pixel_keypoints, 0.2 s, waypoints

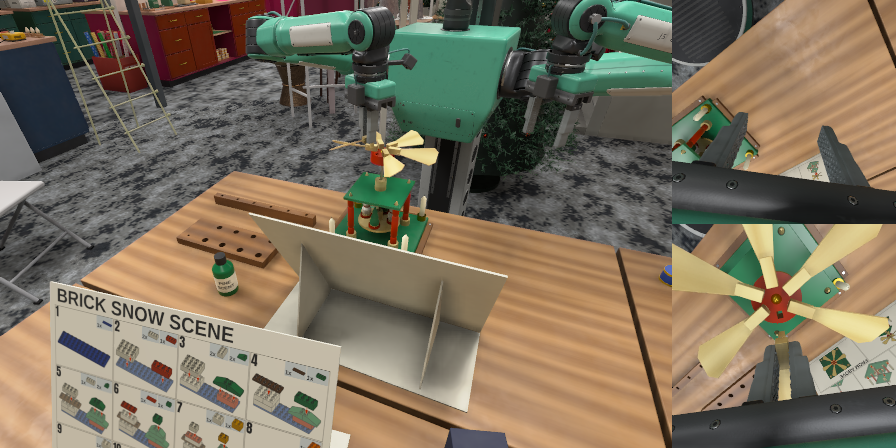R 71 -193 817, 3 82 58, 57 46 -68, 11. L 420 -183 754, 2 82 57, 36 53 -77, 70. Base. Camera 606, -3 -82 -57

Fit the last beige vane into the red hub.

R538282509534364503540369513 L725270500 B500500500
